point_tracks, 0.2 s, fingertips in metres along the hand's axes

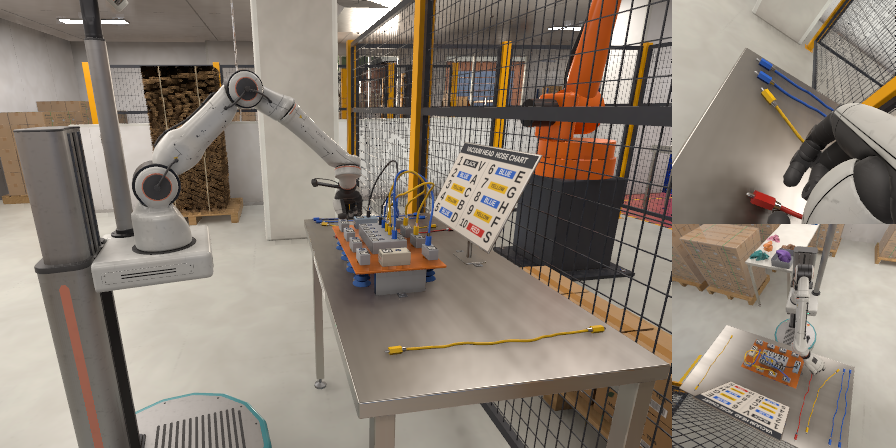R 22 22 1538, 0 96 27, 3 -27 96, 17, tips 24 40 154, 24 93 157, 9 62 105, -14 57 94, -30 56 85. Base. Camera 1368, -1 -96 -28
0: (340.7, 198.2, 1.505)
1: (340.5, 230.2, 1.520)
2: (340.7, 227.4, 1.556)
3 thumb: (0.024, 0.040, 0.154)
4 index: (0.024, 0.093, 0.157)
5 middle: (0.009, 0.062, 0.105)
6 ring: (-0.014, 0.057, 0.094)
7 little: (-0.030, 0.056, 0.085)
base: (0.000, 0.000, 0.000)

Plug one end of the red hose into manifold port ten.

0: (339.7, 203.8, 1.514)
1: (339.7, 235.4, 1.531)
2: (340.0, 232.5, 1.566)
4 index: (0.024, 0.094, 0.156)
